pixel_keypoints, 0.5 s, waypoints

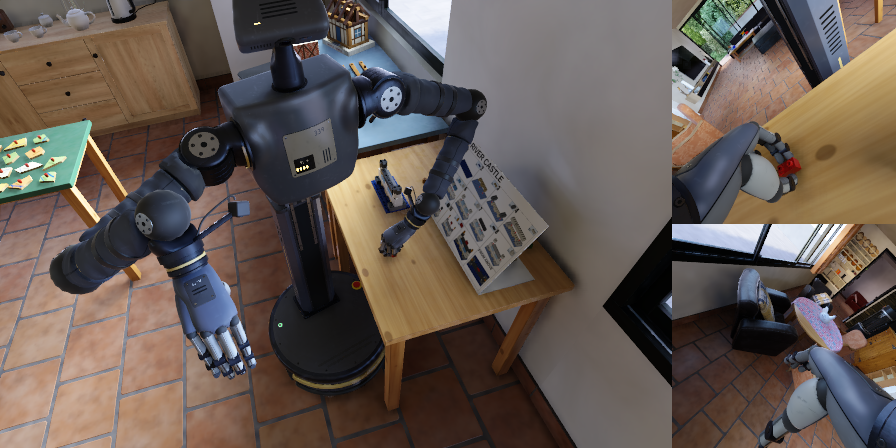R -165 178 640, 8 68 73, 48 61 -63, 96, tips 15 -12 123, 21 106 124, 4 106 125, -13 107 122, -28 104 102. L 193 88 1341, 8 68 73, 95 -28 15, 20, tips 15 -28 124, 24 -61 126, 6 -65 125, -10 -40 66, -21 -39 59. Base. Camera 1075, -8 -68 -73

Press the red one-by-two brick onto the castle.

R374601500 L556502500560536499551539500t500498500i500504499m500509500r500499499l500500500
